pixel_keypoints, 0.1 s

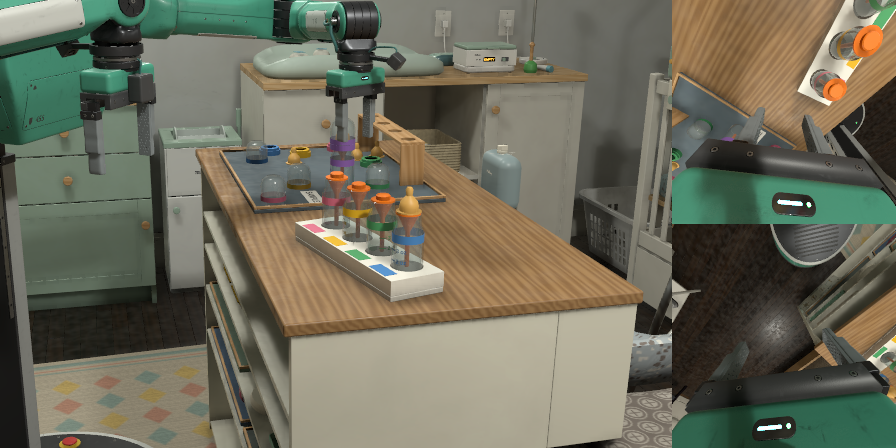R -292 -94 1251, -1 95 30, 35 -28 90, 110. L 36 -172 1733, 0 95 30, -74 20 -65, 56. Base. Camera 1385, 1 -95 -30

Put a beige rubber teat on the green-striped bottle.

R282265500260412500313382500 L511260529497357530524349529 B500500500
